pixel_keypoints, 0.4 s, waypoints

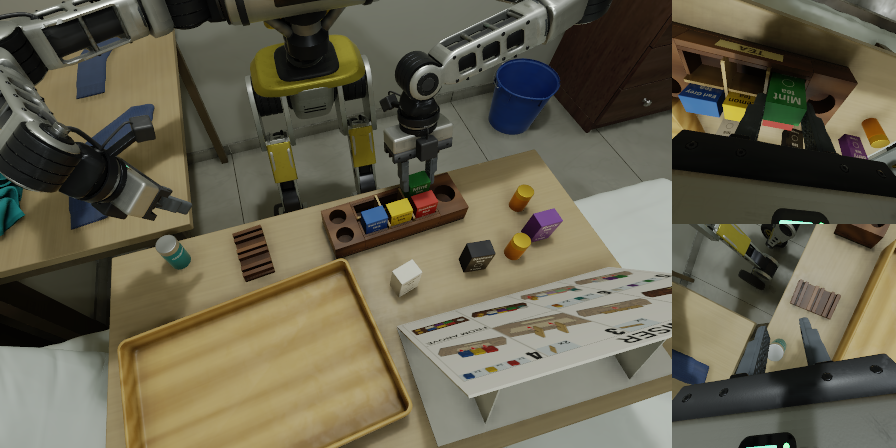R -261 -39 613, 29 16 94, 81 49 -33, 37. L 157 -84 742, 13 70 70, 95 -30 12, 42. Base. Camera 1471, -5 -51 -86

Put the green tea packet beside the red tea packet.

R274430501326451501349475500 L578364524590436521566448522 B499500500
